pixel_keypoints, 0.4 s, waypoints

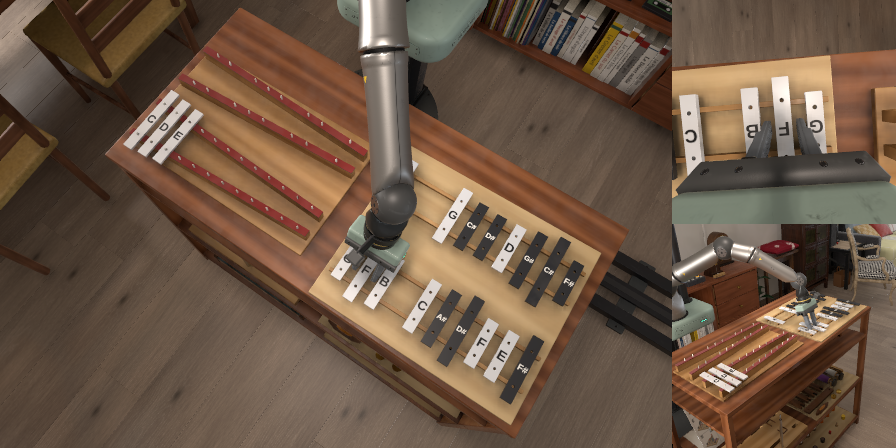R 62 92 1087, -16 58 80, -83 -52 21, 35. Base. Camera 1942, -2 -33 -94

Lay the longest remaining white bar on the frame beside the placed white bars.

R543517500536573502522560498
